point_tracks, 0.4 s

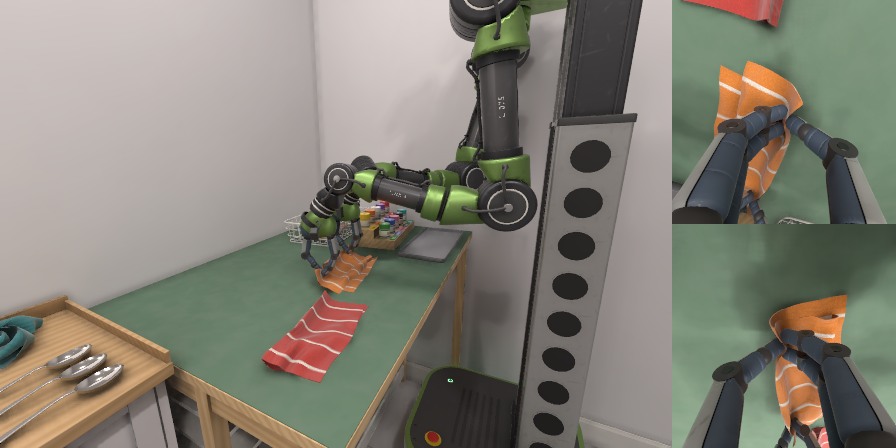R 37 71 950, 9 97 22, 90 2 -43, 0, tips 0 -8 146, 12 5 147, -12 4 147. L -33 114 798, 9 97 24, -98 5 18, 0, tips 0 10 146, 12 -4 147, -12 -6 147. Base. Camera 1127, -4 -97 -25
0: (344.0, 207.8, 0.923)
1: (344.2, 246.2, 0.954)
2: (350.2, 246.5, 0.945)
3: (0.000, -0.008, 0.146)
4: (0.012, 0.005, 0.147)
5: (-0.012, 0.004, 0.147)
10: (317.1, 222.0, 0.769)
11: (318.2, 267.4, 0.799)
12: (325.8, 267.2, 0.796)
13: (0.000, 0.010, 0.146)
14: (0.012, -0.004, 0.147)
15: (-0.012, -0.006, 0.147)
base: (0.000, 0.000, 0.000)

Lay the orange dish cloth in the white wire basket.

0: (336.0, 190.8, 0.925)
1: (336.4, 229.8, 0.955)
2: (342.3, 229.9, 0.947)
3: (0.000, 0.011, 0.136)
4: (0.012, -0.009, 0.140)
5: (-0.012, -0.012, 0.139)
10: (307.6, 201.7, 0.771)
11: (308.9, 247.8, 0.801)
12: (316.4, 247.5, 0.798)
13: (0.000, -0.009, 0.137)
14: (0.012, 0.008, 0.140)
15: (-0.012, 0.009, 0.140)
